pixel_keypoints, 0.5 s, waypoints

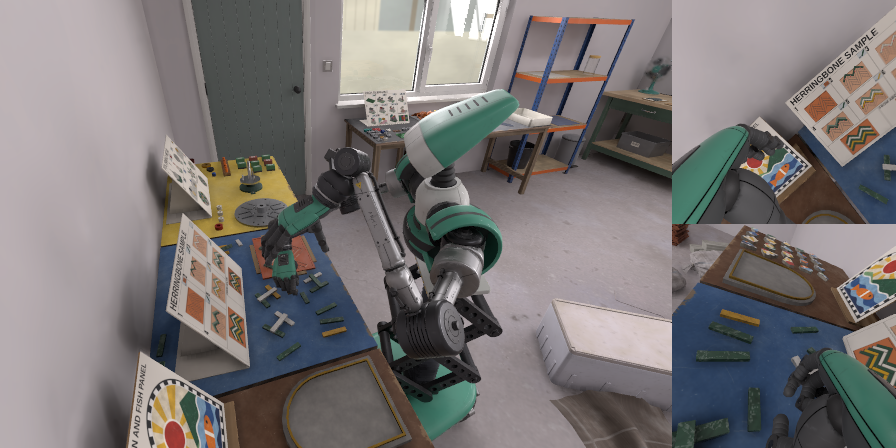R -130 218 1121, 20 84 51, 2 51 -86, 10, tips 17 29 106, 18 65 108, 6 44 74, -10 40 66, -22 39 60. L -81 55 706, -3 84 55, 98 -9 18, 96, tips 15 12 123, 21 -106 124, 4 -106 125, -13 -107 122, -28 -104 102. Base. Camera 837, 3 -84 -55

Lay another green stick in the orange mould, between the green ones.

R468595416475630429478641429t500500500m500500500r500500499l500500500 L459463500 B500500500
